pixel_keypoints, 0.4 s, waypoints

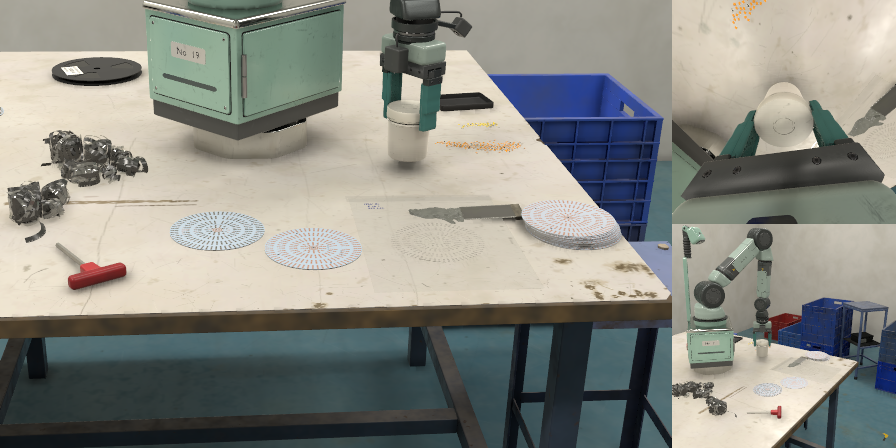R 114 -168 1618, -3 91 40, 65 32 -69, 69. Camera 578, 2 -92 -40

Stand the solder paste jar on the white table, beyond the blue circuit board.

R576240507554342504591362509
